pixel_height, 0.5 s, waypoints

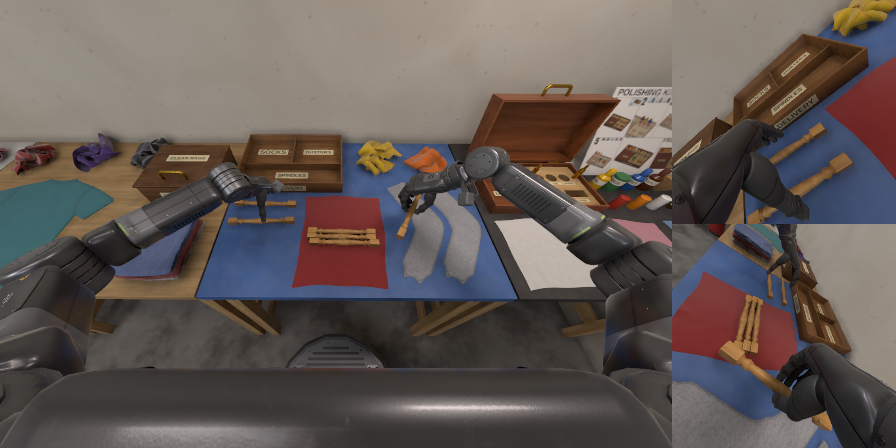R 225 516 418, -1 100 -1, -90 0 43, 15, tips 15 32 124, 21 62 125, 4 62 125, -12 60 122, -28 60 109. L -224 557 471, 0 100 0, -2 0 -100, 96, tips 15 12 123, 21 -105 124, 4 -106 126, -12 -107 122, -28 -104 103. Base. Head 0 54. Camera 623, 0 82 58, 100 0 0

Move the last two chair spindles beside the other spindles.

R411208107500500500485t500513496i500494498m500498499r501497499l500501500 L261207034500499500500t500500500i500500500m500500500r500501500l500499500 B500500500
